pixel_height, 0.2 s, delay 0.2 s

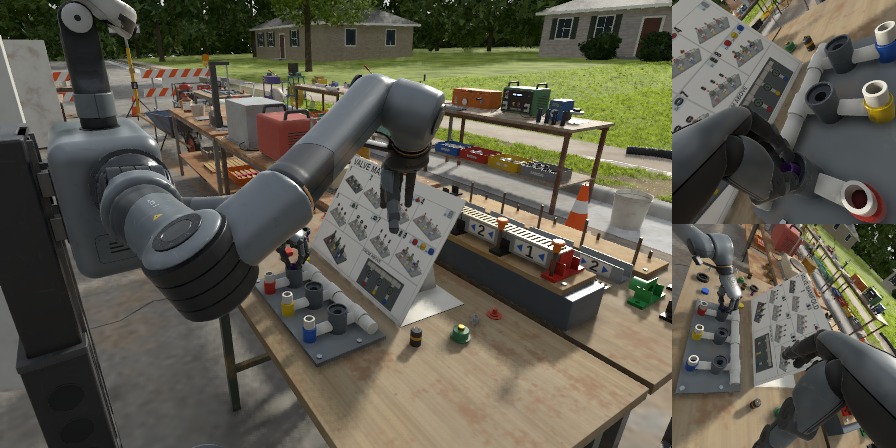R 100 275 700, 0 100 0, 6 0 100, 96, tips 17 -13 122, 29 106 123, 6 107 125, -18 107 121. L -129 578 1079, 1 100 2, -98 0 18, 12, tips 17 -33 123, 25 -62 125, 6 -61 125, -13 -42 58. Base. Camera 665, 0 39 92, 100 0 0

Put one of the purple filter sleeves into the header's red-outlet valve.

R391212390t500500500i500500500m500500500r500500500 L292261088501499500508t500505500i500497500m500496500r500501501 B500500500
